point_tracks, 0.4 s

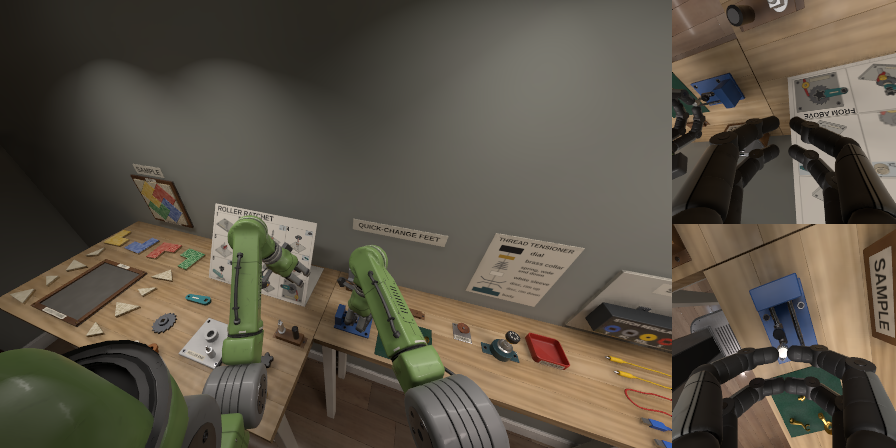R 79 296 689, 0 81 59, 59 -48 66, 7, tips 18 -12 130, 18 11 131, -18 6 129, -18 -6 130. L -118 165 707, 33 56 76, -80 -26 54, 10, tips 18 13 147, 18 -13 147, -18 -13 146, -18 13 147. Base. Camera 705, 0 -81 -59
0: (363.6, 295.0, 0.618)
1: (358.4, 322.6, 0.680)
2: (363.0, 315.9, 0.698)
3: (0.018, -0.012, 0.130)
4: (0.018, 0.011, 0.131)
5: (-0.018, 0.006, 0.129)
6: (-0.018, -0.006, 0.130)
10: (277.7, 258.7, 0.616)
11: (294.1, 273.5, 0.715)
12: (300.9, 277.2, 0.699)
13: (0.018, 0.013, 0.147)
14: (0.018, -0.013, 0.147)
15: (-0.018, -0.013, 0.146)
16: (-0.018, 0.013, 0.147)
base: (0.000, 0.000, 0.000)

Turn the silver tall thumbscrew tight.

0: (359.9, 297.3, 0.614)
1: (354.3, 322.2, 0.682)
2: (360.6, 320.8, 0.686)
3: (0.018, -0.009, 0.129)
4: (0.018, 0.005, 0.128)
5: (-0.018, 0.002, 0.128)
6: (-0.018, -0.002, 0.128)
10: (277.7, 258.7, 0.616)
11: (294.1, 273.5, 0.715)
12: (301.0, 277.2, 0.699)
16: (-0.018, 0.013, 0.146)
